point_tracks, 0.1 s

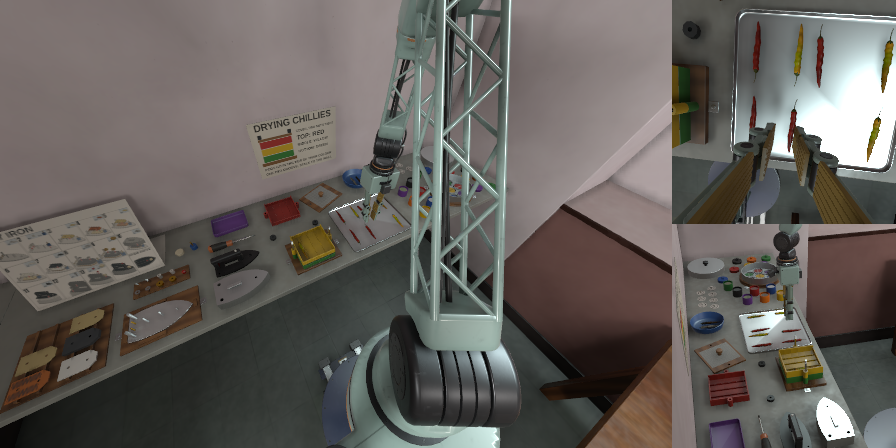R 151 -37 996, -7 69 72, 91 -26 33, 28. Base. Head -28 49. Camera 838, 0 -66 -75
0: (374.2, 193.6, 0.909)
1: (364.3, 216.0, 0.988)
2: (373.5, 213.4, 1.004)
base: (0.000, 0.000, 0.000)
head: (-0.485, 0.850)

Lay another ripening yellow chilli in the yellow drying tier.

0: (383.5, 194.2, 0.936)
1: (374.2, 215.6, 1.018)
2: (383.1, 212.7, 1.032)
head: (-0.482, 0.848)
